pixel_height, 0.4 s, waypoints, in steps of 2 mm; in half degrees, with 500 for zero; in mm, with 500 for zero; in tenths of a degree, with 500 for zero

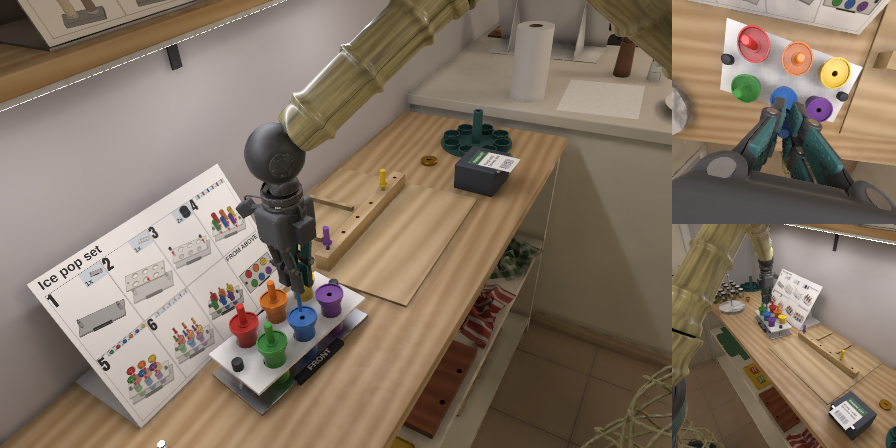R -116 562 655, -1 100 0, 65 0 76, 8. Base. Camera 1616, -5 58 82, 100 8 0

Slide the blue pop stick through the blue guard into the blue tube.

R295280522500500500492 B500500500
